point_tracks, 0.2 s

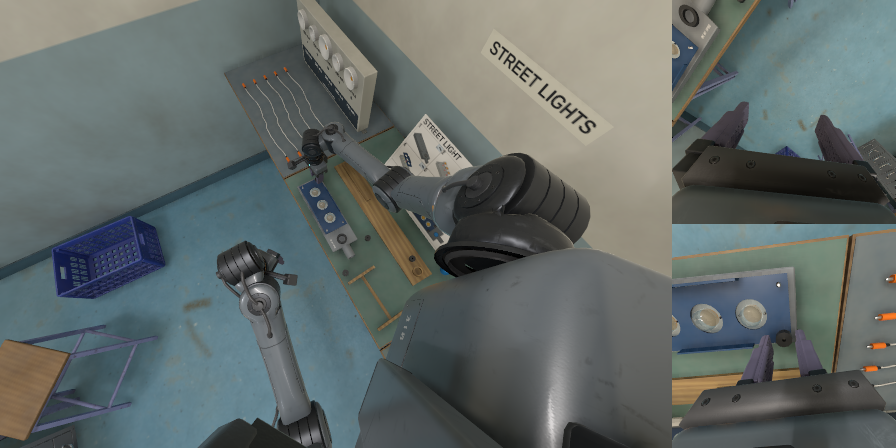R -78 -195 982, -1 34 94, -56 -78 28, 33. L -184 148 659, 0 35 94, -42 85 -32, 94. Base. Camera 1725, 0 -35 -94
0: (313.8, 158.0, 0.870)
1: (319.5, 180.2, 0.975)
2: (312.5, 170.8, 0.990)
10: (254.5, 269.6, 0.547)
11: (257.3, 296.3, 0.641)
12: (278.5, 258.3, 0.677)
base: (0.000, 0.000, 0.000)

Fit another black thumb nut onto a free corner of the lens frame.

0: (313.1, 152.5, 0.841)
1: (319.1, 176.0, 0.946)
2: (311.9, 166.5, 0.961)
10: (254.5, 269.4, 0.547)
11: (257.3, 296.2, 0.641)
12: (278.5, 258.1, 0.677)
